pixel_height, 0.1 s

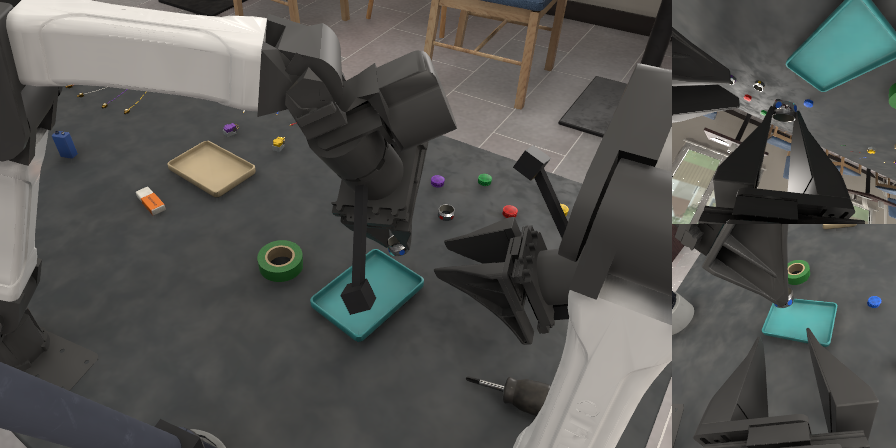R 109 457 442, -83 47 31, 36 3 93, 45. L 50 451 465, 36 83 43, -90 20 38, 23. Camera 580, -3 67 74, 100 4 0

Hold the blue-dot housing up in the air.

R450257122500500500501 L397242129500499500495
